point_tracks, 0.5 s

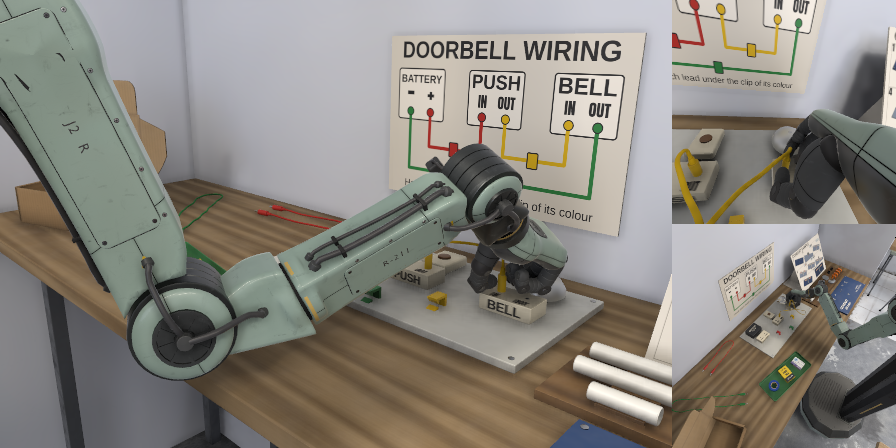R 236 89 867, -13 72 69, 93 -15 33, 8, tips 22 37 129, 23 76 130, 8 52 90, -13 48 79. Camera 377, 0 -96 -29
0: (528.1, 225.4, 0.784)
1: (491.0, 286.9, 0.862)
2: (507.4, 283.2, 0.871)
3: (0.022, 0.037, 0.129)
4: (0.023, 0.076, 0.130)
5: (0.008, 0.052, 0.090)
6: (-0.013, 0.048, 0.079)

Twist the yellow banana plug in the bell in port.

0: (546.7, 220.9, 0.804)
1: (496.8, 289.2, 0.854)
2: (501.9, 281.6, 0.877)
5: (0.008, 0.052, 0.089)
6: (-0.013, 0.048, 0.080)
